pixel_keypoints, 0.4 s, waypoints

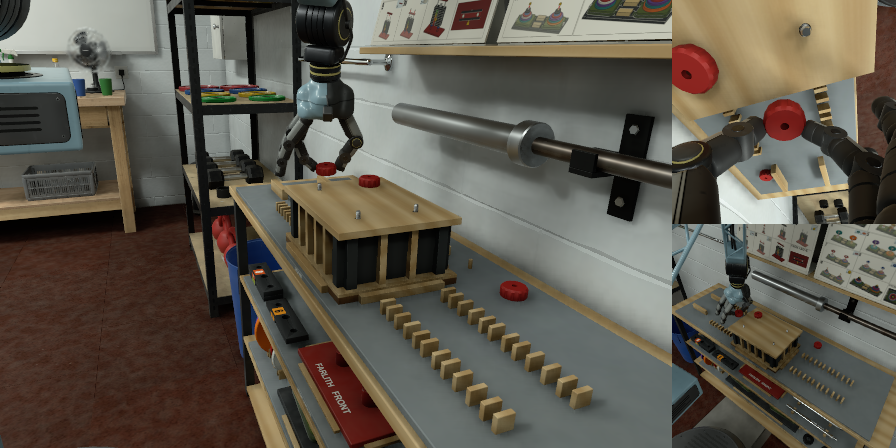R -21 -132 1041, 0 84 54, -100 0 -1, 34, tips 0 -30 175, 30 94 176, 0 27 177, -30 96 176. Camera 389, 1 -94 -33

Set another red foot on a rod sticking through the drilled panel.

R488319415495408423476409416t500520494i500500500m500471489r500500500
